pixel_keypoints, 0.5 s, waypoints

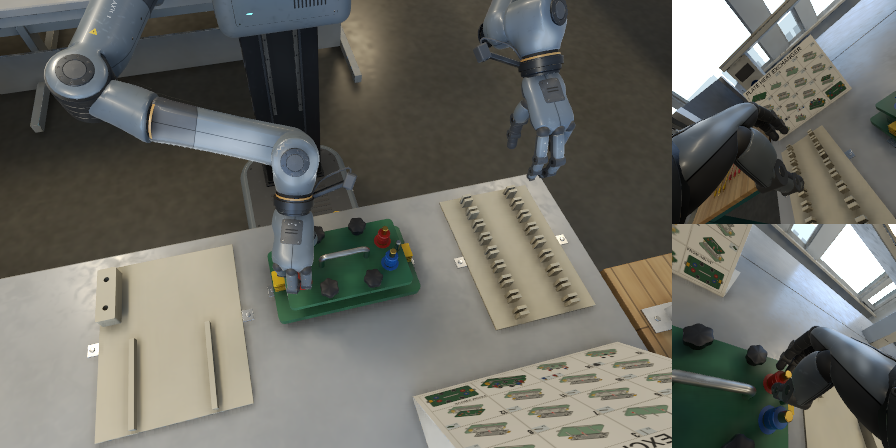R -59 88 758, -1 53 85, -10 84 -53, 20, tips 16 28 123, 25 64 124, 6 64 125, -14 43 57. L 333 -119 736, 3 66 75, -25 -72 64, 67, tips 16 -5 124, 27 -88 125, 6 -88 125, -13 -40 67. Base. Camera 803, 2 -52 -86

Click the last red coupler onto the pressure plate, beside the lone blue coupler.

R434470420443504442440556420t500485500i501516500m500516499r500498508 L711308501t500500500i500500500m500500500r500500500 B500500500
